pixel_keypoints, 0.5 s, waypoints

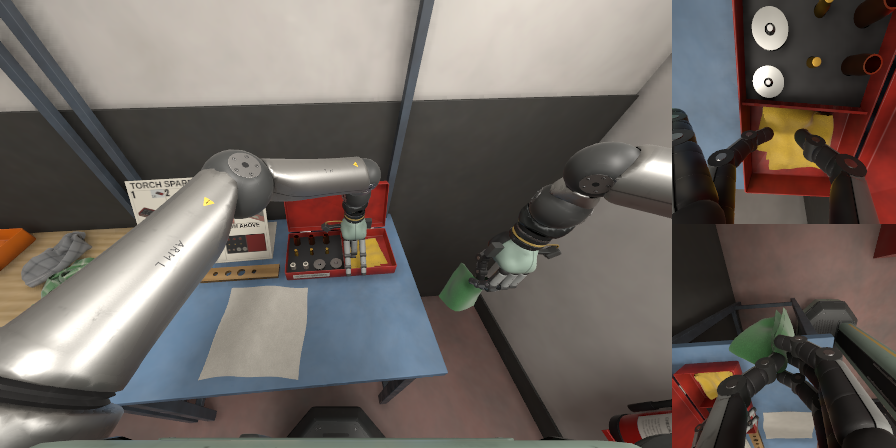R 354 136 540, -10 72 69, 9 70 -71, 0, tips 0 -8 146, 23 -1 145, 0 9 149, -23 -4 144. L 52 81 751, 0 70 72, -8 -71 70, 23, tips 0 21 145, 23 -102 130, 0 -20 146, -23 -102 129. Base. Head 0 45. Camera 669, 0 -70 -71

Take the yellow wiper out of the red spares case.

R677535500t500511495i500500500m500489496r500500500 L515515557513543545514554556t500499500i500501501m500500500r500500500 B500500500
